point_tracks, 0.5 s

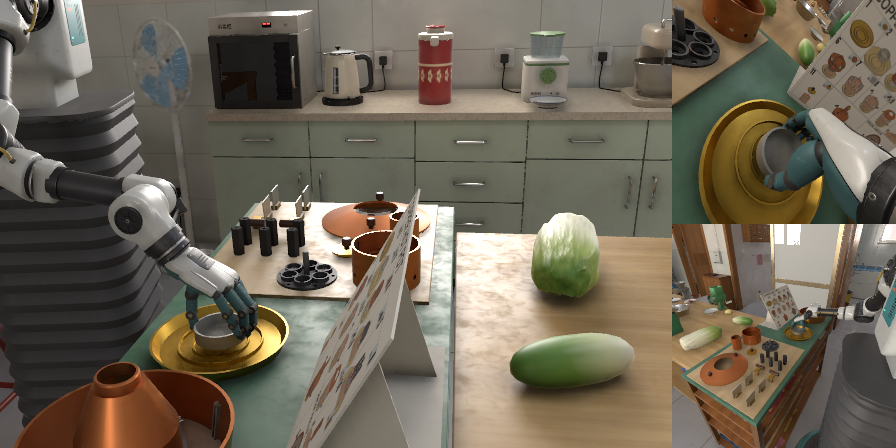R -188 162 1079, 4 93 36, 98 2 -18, 76, tips 16 3 125, 21 93 126, 4 95 125, -13 90 122, -27 91 109. Base. Camera 567, -4 -93 -36
0: (211.3, 254.9, 1.037)
1: (191.3, 321.1, 1.088)
2: (247.7, 324.2, 1.071)
3: (0.016, 0.003, 0.125)
4: (0.021, 0.093, 0.126)
5: (0.004, 0.095, 0.125)
6: (-0.013, 0.090, 0.122)
7: (-0.027, 0.091, 0.109)
base: (0.000, 0.000, 0.000)

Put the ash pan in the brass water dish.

0: (211.3, 260.5, 1.039)
1: (195.2, 325.9, 1.090)
2: (243.0, 328.9, 1.076)
3: (0.015, 0.023, 0.124)
4: (0.020, 0.082, 0.127)
5: (0.004, 0.087, 0.125)
6: (-0.012, 0.086, 0.122)
